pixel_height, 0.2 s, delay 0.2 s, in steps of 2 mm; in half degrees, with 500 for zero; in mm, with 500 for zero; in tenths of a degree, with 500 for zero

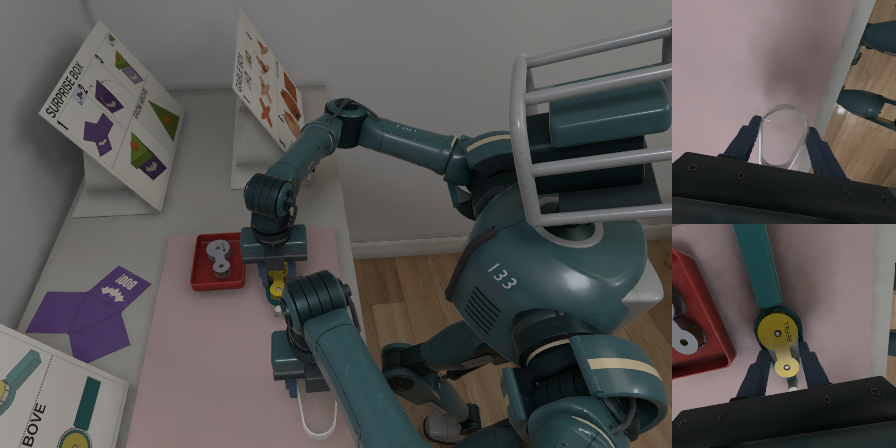R -94 693 536, 0 100 0, 100 0 9, 38. L -14 638 300, 1 100 0, 100 -1 9, 58. Base. Camera 1580, 1 71 70, 100 -2 0

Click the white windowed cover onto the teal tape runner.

R284247466 L315381471500500500490 B500500500
